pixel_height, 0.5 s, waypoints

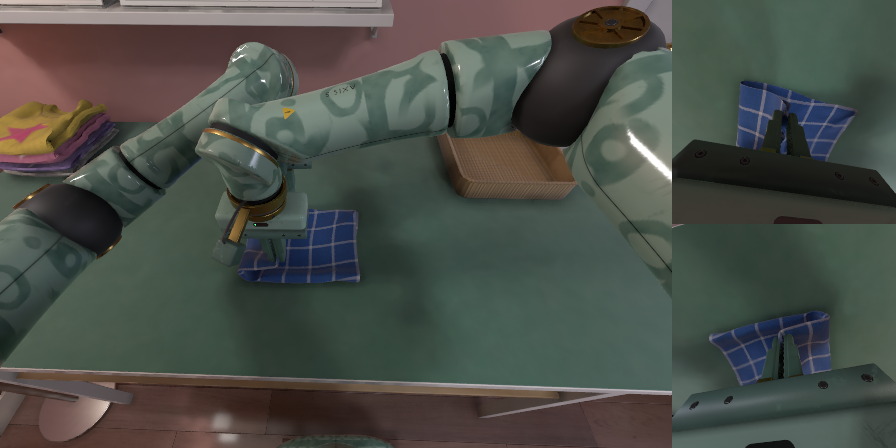R -96 381 241, -1 100 1, -100 -1 0, 3. L -97 381 384, 0 100 0, 100 0 1, 9. Base. Head 0 52. Camera 458, 0 78 62, 100 0 0

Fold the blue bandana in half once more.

R275253076500500499497 L285190077500500500496 B500466499
